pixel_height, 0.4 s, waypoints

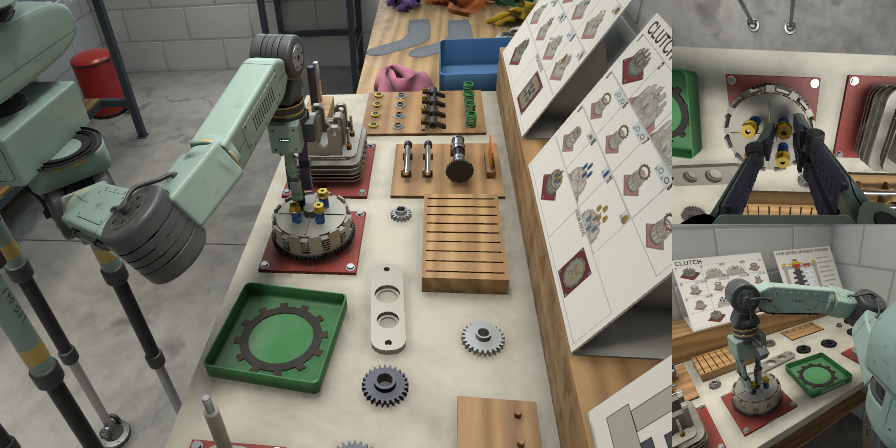R -122 577 867, 0 100 0, 11 0 99, 23. Base. Camera 691, -6 61 79, 100 9 0

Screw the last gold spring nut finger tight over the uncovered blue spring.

R297185114500431500477 B500500500
